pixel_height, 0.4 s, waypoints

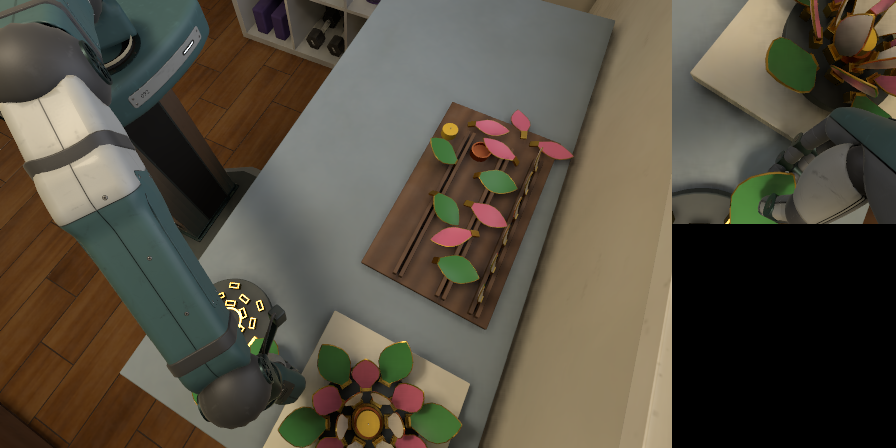R -143 636 8, -47 80 37, 63 60 -50, 15, tips 15 32 125, 21 62 126, 4 61 125. Base. Camera 710, -4 92 39, 100 4 0

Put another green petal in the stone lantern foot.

R279364103491496495503t500498500i500501500m500502500 B500500500
